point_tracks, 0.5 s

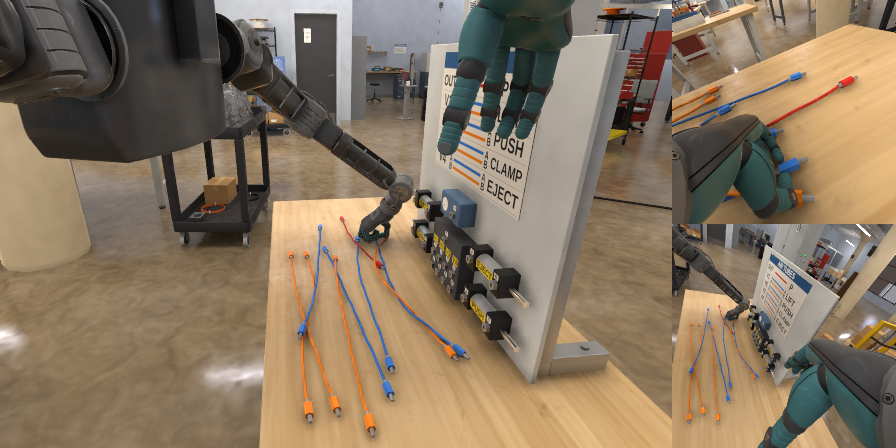R 123 -83 362, -15 87 47, 60 -31 74, 96, tips 15 -12 123, 21 106 124, 4 106 125, -13 107 122. L 134 54 1369, 20 76 62, 98 -21 -6, 8, tips 18 -30 106, 18 -64 108, 7 -43 74, -10 -40 66. Base. Camera 575, 0 -92 -38
0: (523.7, -28.6, 0.305)
1: (448.6, 138.8, 0.319)
2: (494.3, 120.9, 0.405)
3: (0.015, -0.012, 0.123)
4: (0.021, 0.106, 0.124)
5: (0.004, 0.106, 0.125)
6: (-0.013, 0.107, 0.122)
10: (369.6, 211.1, 1.295)
11: (379.2, 238.1, 1.368)
12: (370.9, 239.9, 1.370)
13: (0.018, -0.030, 0.106)
14: (0.018, -0.064, 0.108)
15: (0.007, -0.043, 0.074)
16: (-0.010, -0.040, 0.066)
base: (0.000, 0.000, 0.000)

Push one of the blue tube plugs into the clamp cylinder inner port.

0: (523.9, -28.5, 0.305)
1: (448.9, 138.8, 0.319)
2: (494.5, 120.9, 0.406)
10: (369.6, 211.5, 1.296)
11: (378.2, 238.7, 1.370)
12: (371.8, 240.0, 1.371)
13: (0.018, -0.035, 0.106)
14: (0.019, -0.059, 0.108)
15: (0.006, -0.044, 0.074)
